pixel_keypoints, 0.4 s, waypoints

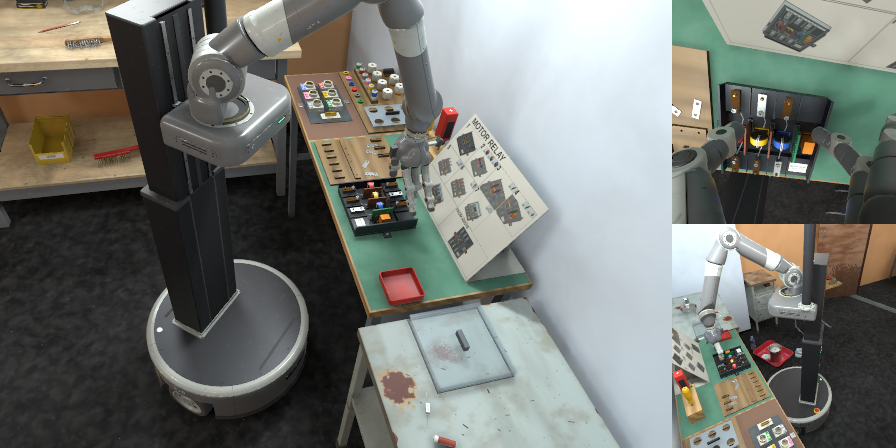R 199 -119 1483, -9 69 72, 35 70 -63, 85, tips 0 -62 176, 30 122 159, 0 46 176, -30 125 157. Base. Camera 1081, 9 -69 -72

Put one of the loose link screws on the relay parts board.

R571405508559439502567464514t500515498i500502498m500481483r500500500 B500500500
